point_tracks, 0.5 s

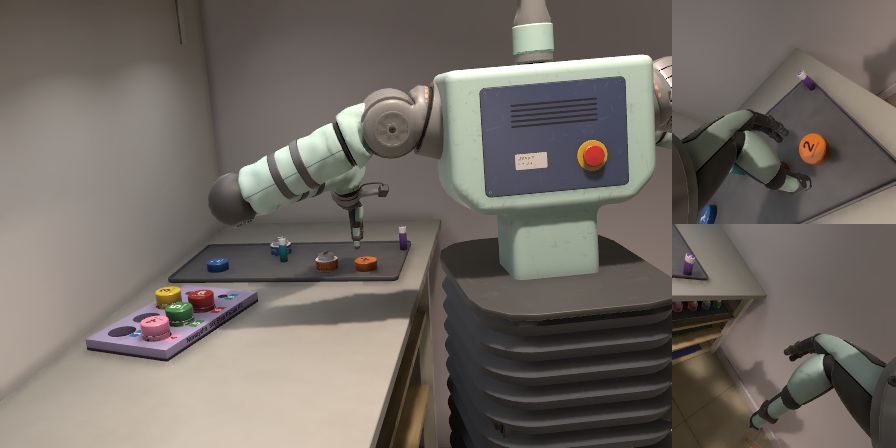R 458 -85 1702, 8 97 25, -7 -24 97, 81, tips 13 -10 103, 18 89 104, 3 90 105. L 46 33 1718, 8 97 24, -3 25 -97, 59, tips 13 -3 104, 20 -75 105, 5 -75 105. Base. Camera 544, -8 -96 -25
0: (547.5, 127.6, 1.673)
1: (556.2, 187.9, 1.654)
2: (540.9, 178.8, 1.751)
3: (0.013, -0.010, 0.103)
4: (0.018, 0.089, 0.104)
5: (0.003, 0.090, 0.105)
10: (352.0, 184.1, 1.689)
11: (355.9, 243.2, 1.680)
12: (356.2, 233.6, 1.757)
13: (0.013, -0.003, 0.104)
14: (0.020, -0.075, 0.105)
15: (0.005, -0.075, 0.105)
base: (0.000, 0.000, 0.000)

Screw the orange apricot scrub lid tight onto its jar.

0: (548.1, 127.6, 1.673)
1: (556.7, 187.8, 1.654)
2: (541.3, 178.8, 1.752)
10: (359.9, 188.4, 1.705)
11: (366.8, 246.8, 1.696)
12: (360.8, 237.3, 1.773)
